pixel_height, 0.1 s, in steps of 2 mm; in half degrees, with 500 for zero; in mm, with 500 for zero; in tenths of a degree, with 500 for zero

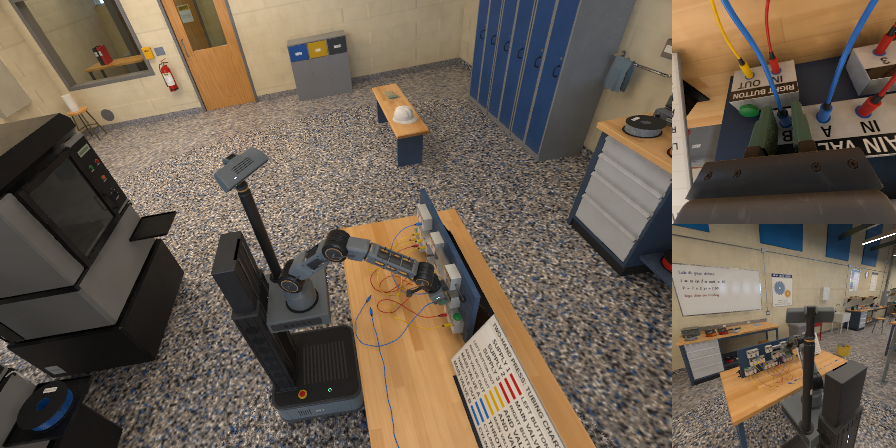R 252 1166 818, 40 92 4, -10 0 100, 20. Base. Camera 1327, -10 65 75, 99 15 0

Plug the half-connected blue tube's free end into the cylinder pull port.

R438296086501498501500
